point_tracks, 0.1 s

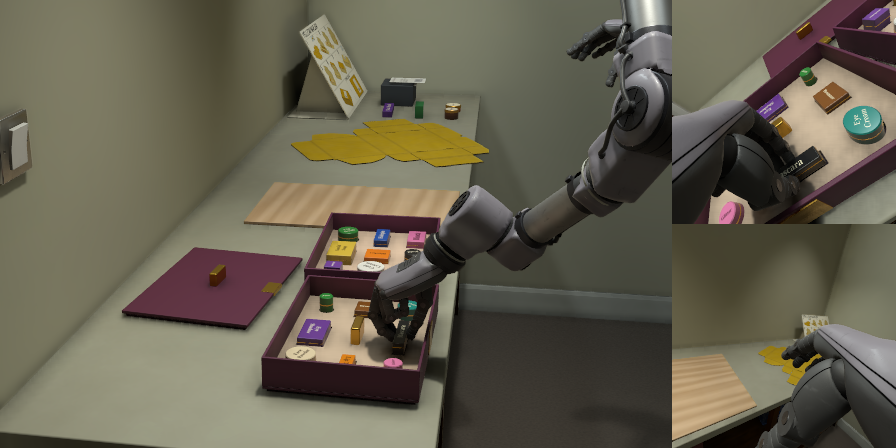R 515 -317 1925, -56 76 33, -44 -61 66, 96, tips 15 -12 123, 26 105 124, 5 106 125, -16 106 122, -40 102 103. L 99 161 1451, -1 94 34, 98 8 -19, 12, tips 15 -33 124, 22 -60 125, 5 -60 125, -12 -42 56, -28 -40 51. Base. Camera 676, 0 -94 -33
0: (631.1, 15.7, 1.885)
1: (609.5, 80.0, 1.886)
2: (574.0, 51.0, 1.963)
3: (0.015, -0.012, 0.123)
4: (0.026, 0.105, 0.124)
5: (0.005, 0.106, 0.125)
6: (-0.016, 0.106, 0.122)
7: (-0.040, 0.102, 0.103)
10: (402.7, 255.8, 1.409)
11: (410.8, 330.3, 1.448)
12: (389.6, 328.2, 1.454)
13: (0.015, -0.033, 0.124)
14: (0.022, -0.060, 0.125)
15: (0.005, -0.060, 0.125)
16: (-0.012, -0.042, 0.056)
17: (-0.028, -0.040, 0.051)
base: (0.000, 0.000, 0.000)

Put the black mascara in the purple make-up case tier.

0: (631.1, 15.6, 1.885)
1: (609.6, 79.9, 1.886)
2: (574.1, 51.0, 1.963)
10: (402.5, 258.7, 1.412)
11: (406.6, 332.5, 1.451)
12: (393.5, 331.3, 1.455)
13: (0.016, -0.045, 0.120)
14: (0.021, -0.053, 0.123)
15: (0.005, -0.054, 0.123)
17: (-0.027, -0.040, 0.051)
